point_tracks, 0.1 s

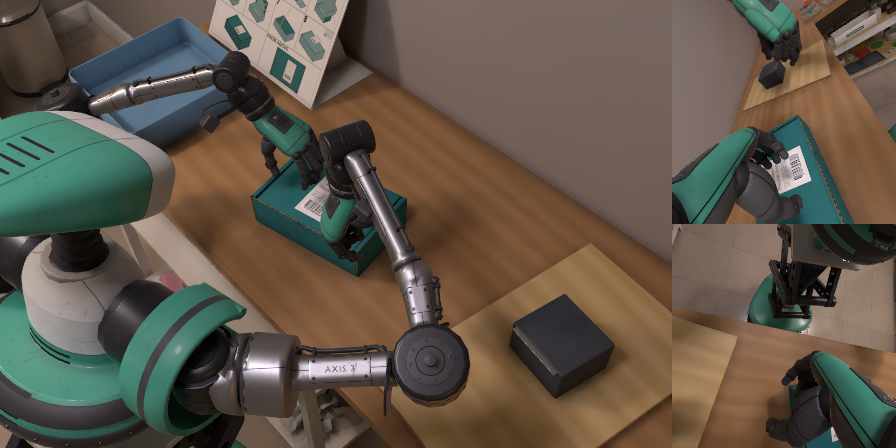R 60 33 1227, 61 40 68, -76 55 36, 31, tips 15 15 125, 15 79 126, 7 44 75, -10 40 66, -21 39 59. L -84 -88 1406, 6 64 76, -87 -35 35, 51, tips 15 -14 124, 21 -79 125, 4 -81 126, -13 -79 122, -27 -81 110. Base. Camera 1157, -6 -65 -76
0: (325.6, 213.1, 1.146)
1: (384.5, 235.1, 1.218)
2: (359.9, 252.3, 1.236)
3: (0.015, 0.015, 0.125)
4: (0.015, 0.079, 0.126)
5: (0.007, 0.044, 0.075)
6: (-0.010, 0.040, 0.066)
7: (-0.021, 0.039, 0.059)
10: (282.6, 127.1, 1.314)
11: (273.4, 169.2, 1.419)
12: (306.0, 181.6, 1.394)
13: (0.015, -0.014, 0.124)
14: (0.021, -0.079, 0.125)
15: (0.004, -0.081, 0.126)
16: (-0.013, -0.079, 0.122)
17: (-0.027, -0.081, 0.110)
base: (0.000, 0.000, 0.000)

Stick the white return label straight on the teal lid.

0: (325.4, 212.9, 1.147)
1: (384.5, 234.9, 1.219)
2: (359.6, 252.4, 1.237)
7: (-0.021, 0.039, 0.060)
10: (251.5, 110.9, 1.327)
11: (243.5, 155.5, 1.429)
12: (277.2, 164.9, 1.408)
15: (0.004, -0.080, 0.125)
16: (-0.013, -0.080, 0.122)
